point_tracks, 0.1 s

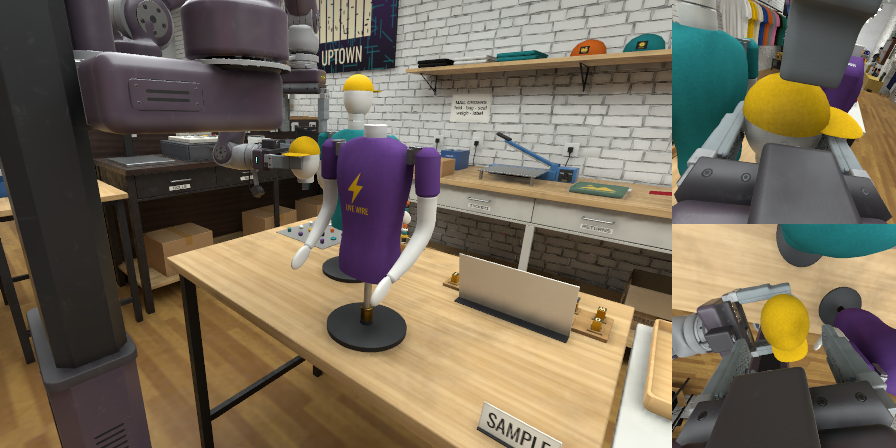R -76 -228 834, -2 96 29, 93 12 -33, 87. L -71 -152 856, 93 13 -33, -36 27 -89, 81. Base. Camera 441, 2 -95 -30
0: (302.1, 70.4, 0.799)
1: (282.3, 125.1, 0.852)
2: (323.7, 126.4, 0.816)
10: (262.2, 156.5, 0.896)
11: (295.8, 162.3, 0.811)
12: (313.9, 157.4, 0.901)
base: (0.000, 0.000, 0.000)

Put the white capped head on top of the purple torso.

0: (303.5, 77.6, 0.801)
1: (283.3, 131.3, 0.856)
2: (324.5, 133.6, 0.821)
10: (262.2, 156.4, 0.896)
11: (296.7, 161.9, 0.816)
12: (313.1, 157.6, 0.897)
